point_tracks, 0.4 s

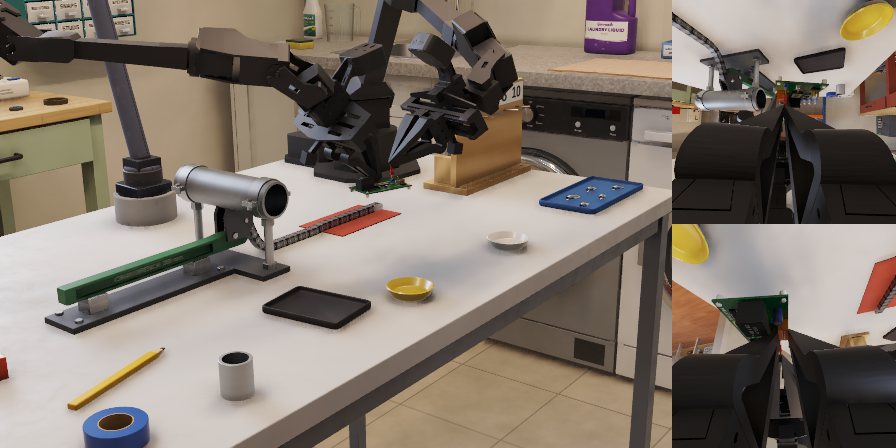R 50 -69 1213, 59 60 53, -51 -23 83, 7. L 79 -89 1219, -73 63 -27, 50 23 -84, 0. Camera 422, -3 -96 -29
0: (318.4, 109.6, 1.149)
1: (378.7, 172.4, 1.201)
2: (367.6, 168.6, 1.224)
10: (457.4, 103.1, 1.252)
11: (398.7, 157.6, 1.211)
12: (390.3, 155.1, 1.228)

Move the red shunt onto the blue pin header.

0: (318.3, 110.0, 1.149)
1: (377.7, 172.6, 1.203)
2: (368.3, 169.4, 1.222)
10: (457.4, 104.4, 1.252)
11: (398.5, 158.9, 1.211)
12: (390.2, 156.4, 1.228)
